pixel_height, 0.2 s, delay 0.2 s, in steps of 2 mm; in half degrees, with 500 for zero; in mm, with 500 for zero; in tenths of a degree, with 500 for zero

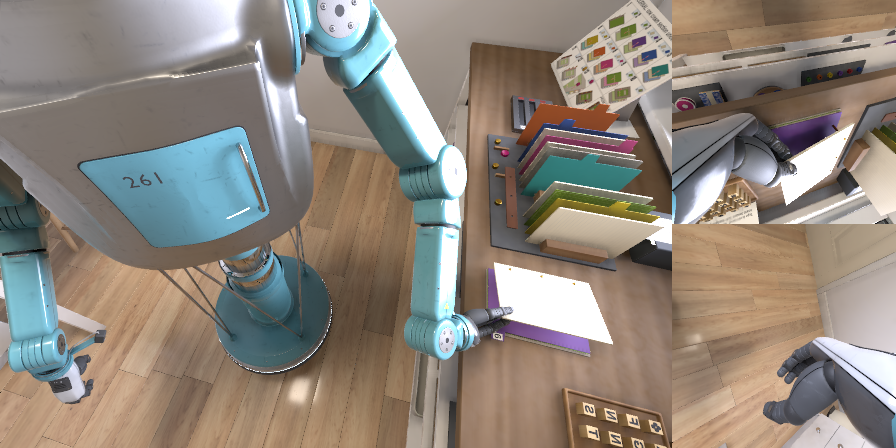R -620 845 114, -37 84 40, 8 46 -88, 40, tips 15 19 125, 21 74 125, 4 75 126. L 354 644 200, 94 -8 33, -12 -99 11, 0, tips 15 -41 124, 20 -53 125, 5 -53 124. Base. Camera 1464, 0 84 55, 100 0 0

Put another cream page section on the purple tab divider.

R085371310500500500501t500499500i500500501m500500500 L503312406492500501500t504472487i500520490m500508496 B500500500
